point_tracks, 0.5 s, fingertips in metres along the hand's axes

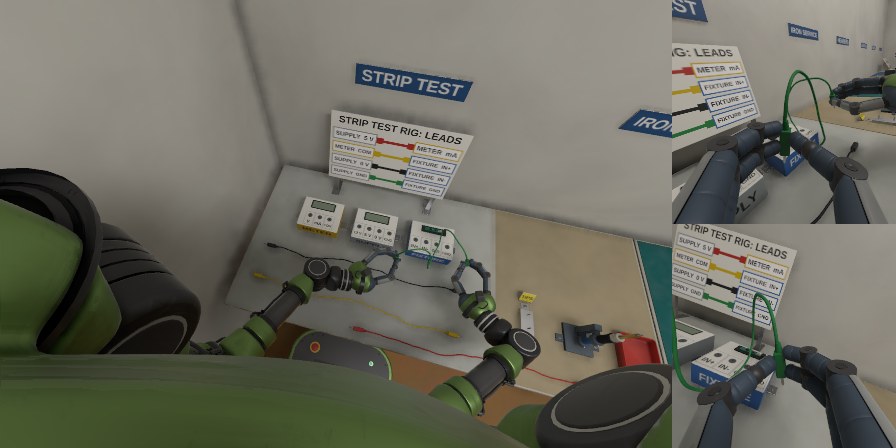R 392 123 819, 8 -85 52, 92 -14 -36, 6, tips 0 -16 146, 12 7 146, -12 7 146. L 169 99 824, 85 -46 25, 50 85 -16, 5, tips 0 13 145, 12 -10 146, -12 -9 146. Base. Camera 936, 0 -46 -89
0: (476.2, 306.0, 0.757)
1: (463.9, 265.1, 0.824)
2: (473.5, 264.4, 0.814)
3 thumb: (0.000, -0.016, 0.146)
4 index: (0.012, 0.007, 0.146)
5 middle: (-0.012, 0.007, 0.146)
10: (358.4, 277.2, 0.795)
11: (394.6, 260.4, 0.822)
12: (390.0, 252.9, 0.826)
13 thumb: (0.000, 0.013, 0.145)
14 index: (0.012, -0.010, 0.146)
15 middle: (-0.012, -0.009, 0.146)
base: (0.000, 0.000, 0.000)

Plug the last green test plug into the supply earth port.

0: (457.4, 282.6, 0.836)
1: (451.3, 245.9, 0.895)
2: (457.8, 246.7, 0.893)
3 thumb: (0.000, 0.010, 0.134)
4 index: (0.012, -0.012, 0.136)
5 middle: (-0.012, -0.014, 0.134)
10: (369.6, 257.7, 0.869)
11: (392.3, 232.0, 0.913)
12: (387.1, 228.6, 0.917)
13 thumb: (0.000, -0.011, 0.133)
14 index: (0.012, 0.010, 0.135)
15 middle: (-0.012, 0.011, 0.136)
